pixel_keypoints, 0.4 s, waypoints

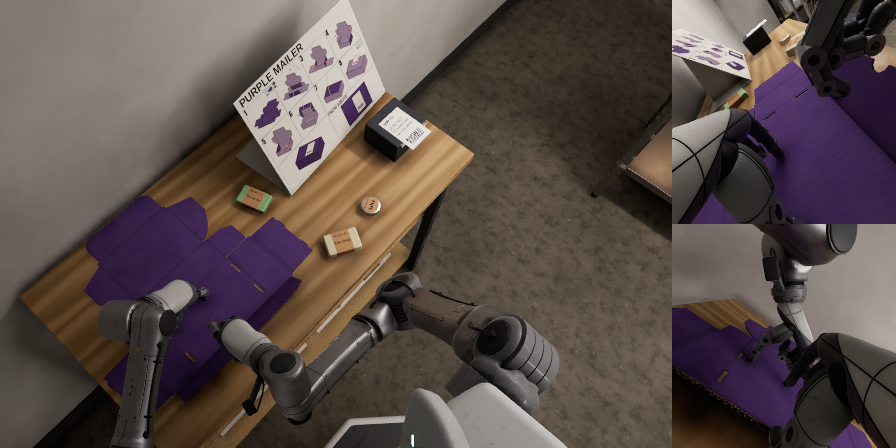R -232 255 1245, -27 19 94, -69 -72 -5, 33, tips 14 16 121, 16 83 124, 7 47 80, -11 44 72. L -333 202 1321, -3 42 91, -61 72 -35, 52, tips 11 -3 134, 15 -95 135, 7 -47 74, -11 -44 65. Base. Camera 1303, 2 -43 -90

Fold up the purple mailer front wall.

R414672504413682503398661503t500505501i501500500m500500500r500500500 L345609510347647511365620507t501495500i501501500m500500502r500500502 B500500500
